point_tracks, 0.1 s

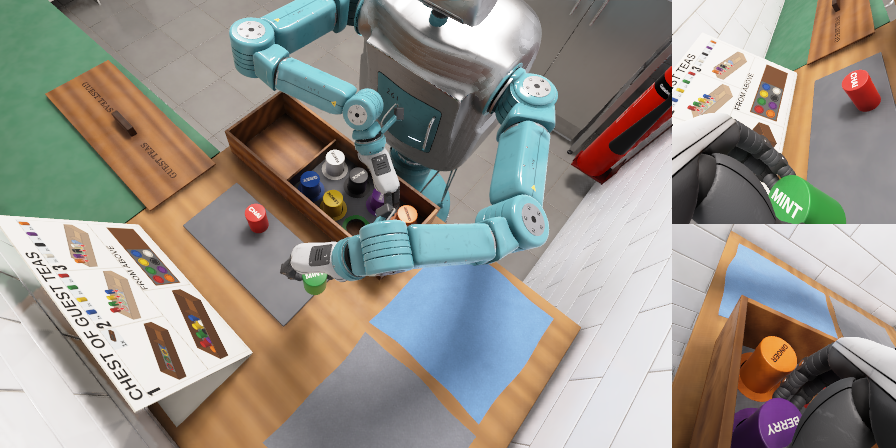R 113 -69 900, 5 39 92, 33 86 -39, 45, tips 16 16 124, 22 75 125, 4 77 125. L -40 91 705, -4 43 90, 99 13 -2, 40, tips 15 -18 124, 21 -73 125, 4 -73 125. Base. Camera 844, 3 -43 -90
0: (386.5, 167.5, 0.790)
1: (377.4, 182.8, 0.913)
2: (387.9, 205.7, 0.888)
3: (0.016, 0.016, 0.124)
4: (0.022, 0.075, 0.125)
5: (0.004, 0.077, 0.125)
10: (312.5, 247.6, 0.597)
11: (329.3, 273.9, 0.705)
12: (297.5, 269.5, 0.706)
13: (0.015, -0.018, 0.124)
14: (0.021, -0.073, 0.125)
15: (0.004, -0.073, 0.125)
base: (0.000, 0.000, 0.000)

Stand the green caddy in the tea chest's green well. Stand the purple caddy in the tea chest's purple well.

0: (386.5, 167.5, 0.790)
1: (376.9, 181.7, 0.914)
2: (388.5, 206.9, 0.886)
3: (0.016, 0.012, 0.124)
4: (0.022, 0.080, 0.125)
5: (0.004, 0.080, 0.125)
10: (312.5, 247.6, 0.597)
11: (325.4, 273.3, 0.705)
12: (301.5, 270.0, 0.706)
13: (0.016, -0.035, 0.122)
14: (0.019, -0.061, 0.123)
15: (0.004, -0.068, 0.124)
